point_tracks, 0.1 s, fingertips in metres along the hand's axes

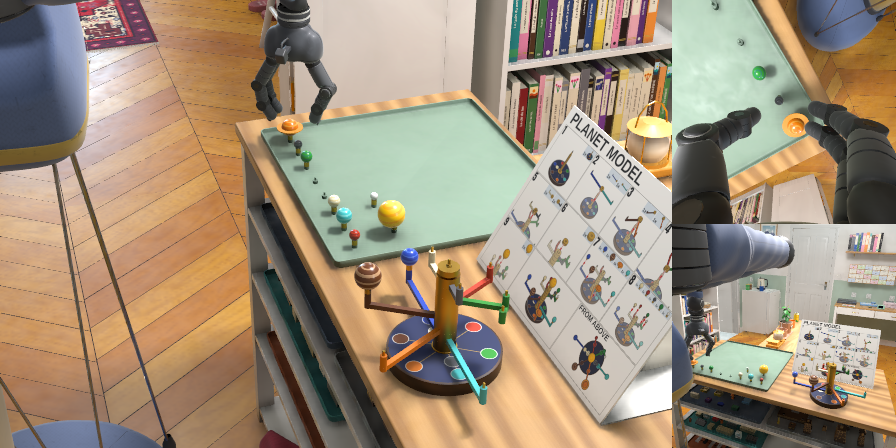R -79 -216 2129, -1 85 53, -94 -19 27, 60, tips 0 -42 177, 15 41 178, -15 41 178. Base. Camera 1047, -1 -85 -53
0: (292.9, 50.4, 2.065)
1: (313.1, 112.5, 2.118)
2: (273.6, 105.8, 2.140)
3 thumb: (0.000, -0.042, 0.177)
4 index: (0.015, 0.041, 0.178)
5 middle: (-0.015, 0.041, 0.178)
base: (0.000, 0.000, 0.000)

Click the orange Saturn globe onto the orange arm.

0: (289.7, 45.7, 2.097)
1: (310.0, 106.7, 2.151)
2: (270.8, 100.1, 2.173)
